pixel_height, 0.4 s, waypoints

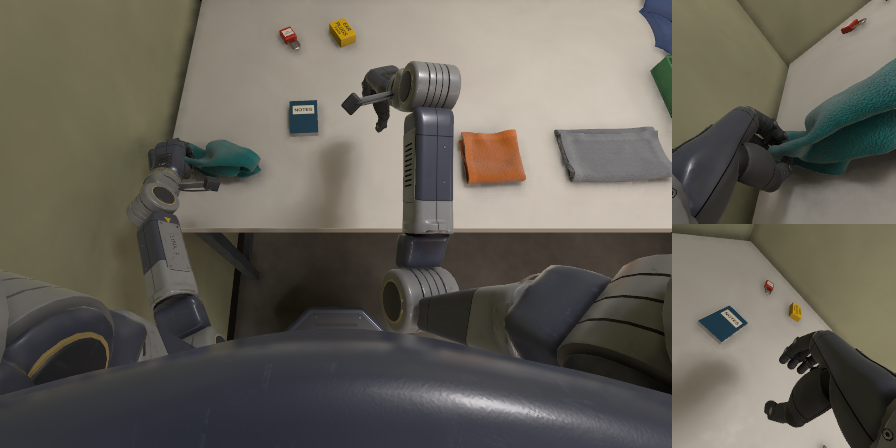R 81 558 466, -2 100 8, -26 -9 96, 54, tips 15 12 124, 21 81 125, 4 81 125, -13 81 122, -28 84 109. L -356 698 428, -8 92 37, 20 38 -90, 8, tips 17 -41 119, 21 -62 123, 4 -67 124, -13 -68 122, -27 -70 109. Base. Head 0 69. Camera 720, 0 93 36, 100 0 0

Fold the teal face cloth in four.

R374111162t500500500i500500500m500500500r500499500l500500500 L189164020500500500503t499506505i500502502m500506501r500510500l500509500 B500500500
